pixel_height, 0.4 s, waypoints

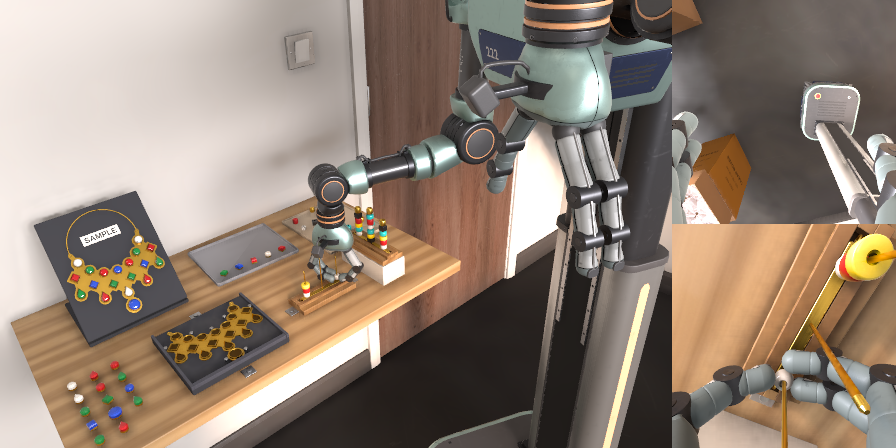R -54 715 1009, 0 100 0, -93 0 37, 7, tips 0 -15 130, 12 7 130, -12 12 131. L 163 244 427, 0 100 0, -29 0 96, 126, tips 0 75 145, 12 -74 147, -12 -74 147. Base. Camera 739, -4 49 87, 100 8 0

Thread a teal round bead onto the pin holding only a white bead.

R333256084500500500514t500495500i500511501m500506500 L541211495500500500500 B500500500
